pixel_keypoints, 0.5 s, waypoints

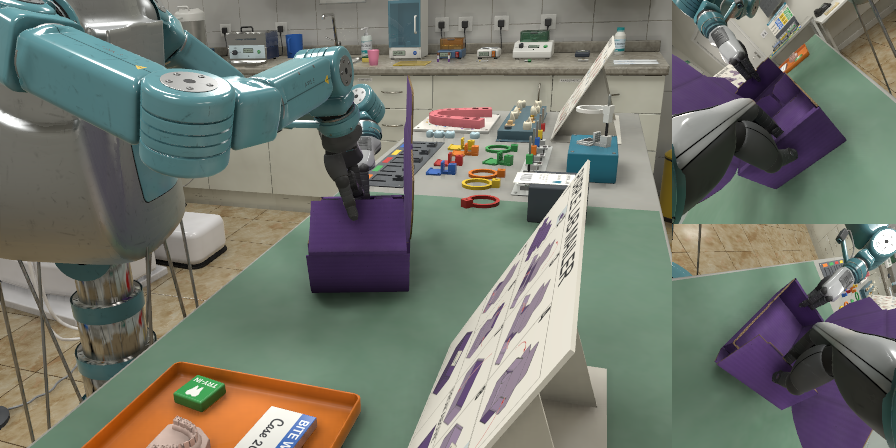R 26 -18 997, 21 98 2, 17 -6 98, 0, tips 14 39 123, 17 49 125, 7 45 63. L 45 -29 1235, 4 99 14, 4 -14 99, 0, tips 16 -35 123, 16 -53 125, 7 -45 64. Base. Camera 1300, -5 -94 -34

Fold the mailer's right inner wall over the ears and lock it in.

R503363535516473525518474525t504519492i504479489m500500500 L520385503522479502522480502t503474488i506527485m500500500 B500500500
